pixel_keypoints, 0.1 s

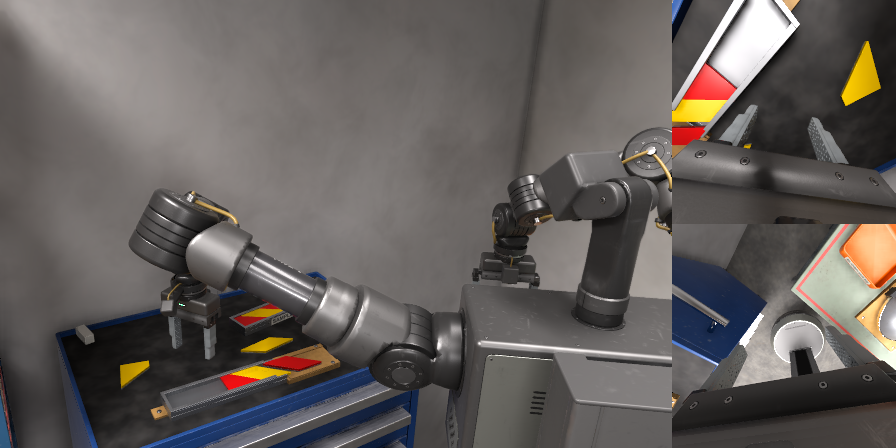R 371 185 1274, -3 94 35, 99 7 -9, 110. L -288 247 1145, -3 94 35, -90 -17 39, 71. Base. Camera 1657, 3 -94 -35

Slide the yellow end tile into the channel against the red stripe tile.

R670548500 L322604497304682482349685512 B500500500
